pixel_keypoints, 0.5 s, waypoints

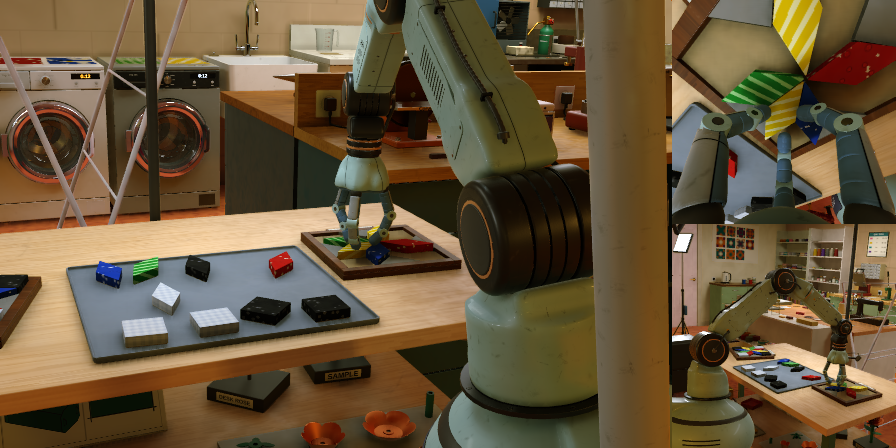R 41 25 1397, -4 96 28, 69 23 -69, 34, tips 0 -25 146, 21 13 146, -21 13 145. Base. Camera 1314, 4 -96 -29

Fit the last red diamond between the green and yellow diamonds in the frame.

R526415498510508501534521496t500496500i503502501m495502501 B500500500
